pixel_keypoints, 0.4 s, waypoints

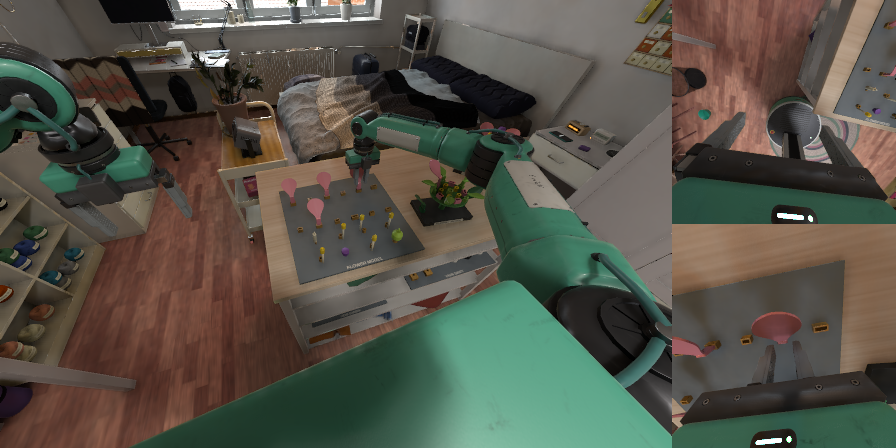R 92 -163 841, 1 68 73, 95 -22 20, 26. L -331 -9 397, -1 65 76, 93 -27 24, 110. Base. Camera 1443, 1 -65 -76

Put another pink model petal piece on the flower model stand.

R525401526 L259404500353477500271506500 B500500500
